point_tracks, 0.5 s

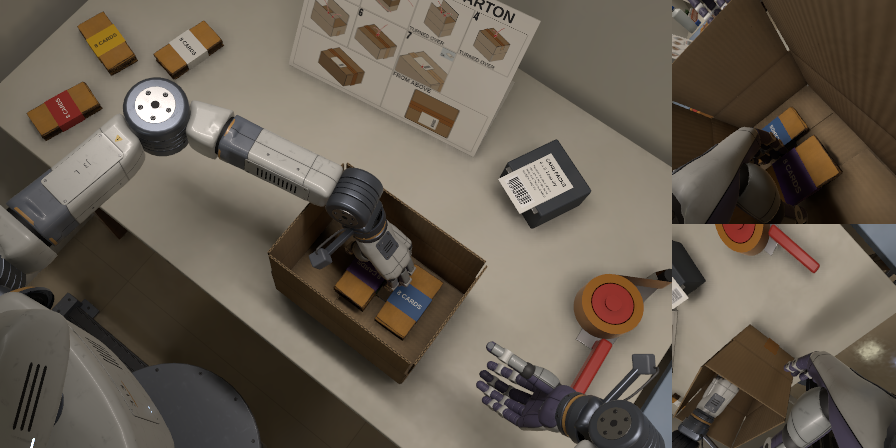R 228 198 1065, -78 -50 39, 16 44 88, 96, tips 15 -12 123, 21 105 125, 4 106 126, -13 107 122, -28 104 102. L 61 74 1297, -19 18 96, -77 -64 -4, 74, tips 15 -2 125, 22 -91 126, 4 -91 125, -13 -91 122, -27 -93 108. Base. Camera 1317, 0 -33 -94
0: (566.8, 408.8, 1.019)
1: (493.4, 348.0, 1.014)
2: (491.2, 370.2, 1.116)
3: (0.015, -0.012, 0.123)
4: (0.021, 0.105, 0.125)
5: (0.004, 0.106, 0.126)
6: (-0.013, 0.107, 0.122)
7: (-0.028, 0.104, 0.102)
10: (387.6, 255.8, 1.181)
11: (349.2, 248.1, 1.295)
12: (390.1, 282.2, 1.299)
13: (0.015, -0.002, 0.125)
14: (0.022, -0.091, 0.126)
15: (0.004, -0.091, 0.125)
16: (-0.013, -0.091, 0.122)
17: (-0.027, -0.093, 0.108)
base: (0.000, 0.000, 0.000)

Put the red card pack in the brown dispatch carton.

0: (566.6, 409.1, 1.018)
1: (493.1, 348.3, 1.013)
2: (491.0, 370.4, 1.116)
4: (0.021, 0.106, 0.124)
5: (0.004, 0.106, 0.125)
6: (-0.012, 0.107, 0.122)
7: (-0.028, 0.104, 0.103)
10: (393.4, 223.9, 1.037)
11: (347.9, 216.7, 1.151)
12: (397.8, 258.3, 1.154)
13: (0.015, 0.004, 0.125)
14: (0.021, -0.097, 0.126)
15: (0.004, -0.097, 0.125)
16: (-0.013, -0.097, 0.122)
17: (-0.028, -0.098, 0.106)
